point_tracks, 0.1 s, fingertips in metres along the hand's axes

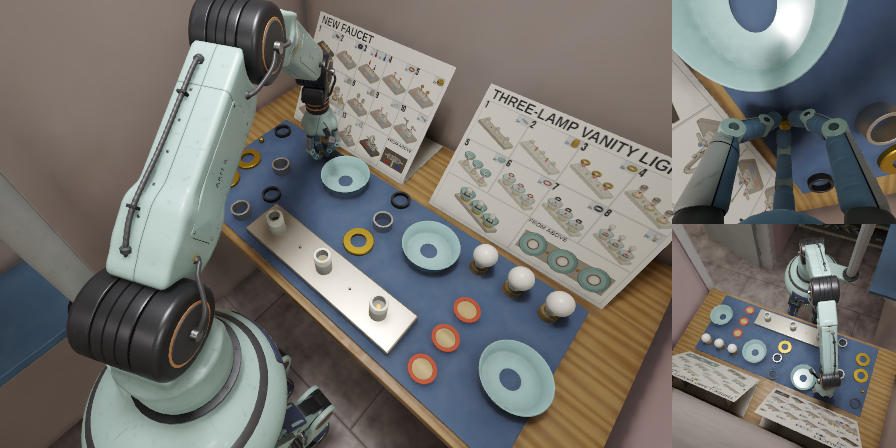R -40 -205 1001, 4 57 82, -99 -9 11, 10, tips 0 -12 146, 12 7 146, -12 7 146. Base. Camera 743, -4 -57 -82
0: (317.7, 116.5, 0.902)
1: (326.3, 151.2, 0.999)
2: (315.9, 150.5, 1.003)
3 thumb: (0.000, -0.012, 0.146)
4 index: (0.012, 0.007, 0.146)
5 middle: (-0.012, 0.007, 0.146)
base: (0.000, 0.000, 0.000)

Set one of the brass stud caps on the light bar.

0: (315.3, 110.4, 0.865)
1: (322.7, 147.1, 0.963)
2: (315.5, 146.6, 0.965)
3 thumb: (0.000, -0.002, 0.141)
4 index: (-0.001, -0.001, 0.139)
5 middle: (0.000, 0.000, 0.139)
